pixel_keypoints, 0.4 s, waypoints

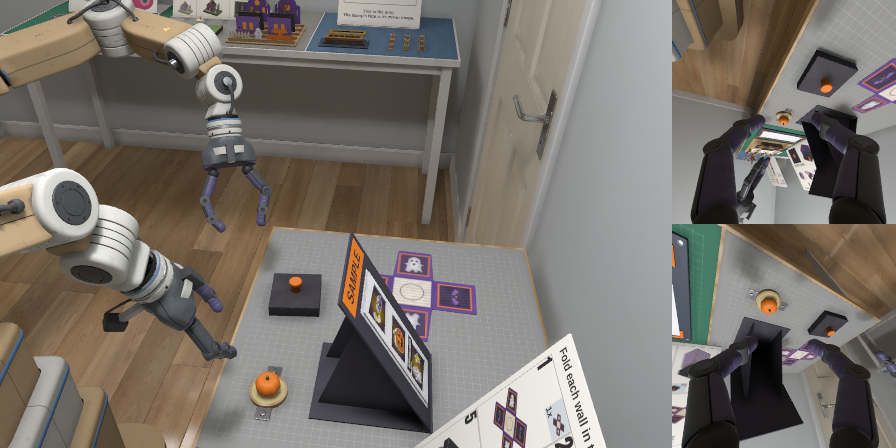R -158 140 752, 37 50 78, -36 -70 62, 59, tips 0 -40 146, 0 36 147. L -173 -5 965, 13 99 6, 94 -14 30, 54, tips 0 41 146, 0 -30 147. Base. Camera 727, 1 -80 -59

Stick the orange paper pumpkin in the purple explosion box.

R369604562428693535417639538t500504500i500499500 L439439491466532500441543501t500485498i500516496 B500500500
